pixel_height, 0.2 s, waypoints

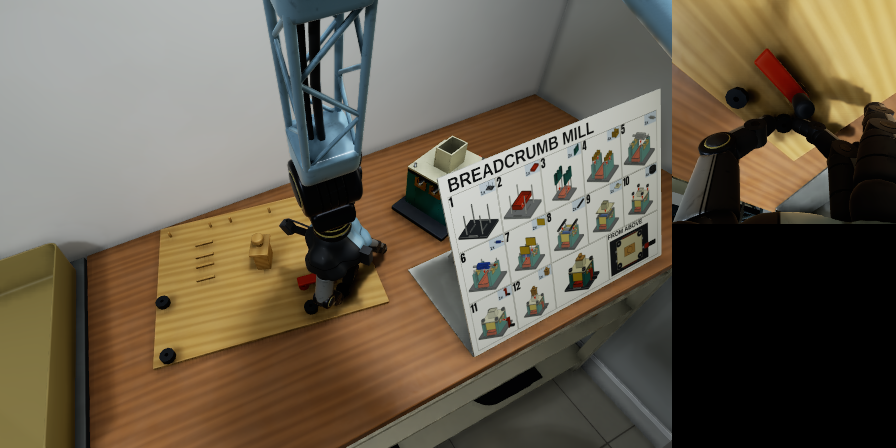R -38 620 401, 2 100 4, 49 -4 87, 19, tips 0 -22 175, 30 109 169, 0 20 177, -30 110 168. Base. Camera 653, -6 74 67, 100 8 0

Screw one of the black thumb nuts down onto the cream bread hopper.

R341283038500500500485t500508497i500497502m500487496r500493504
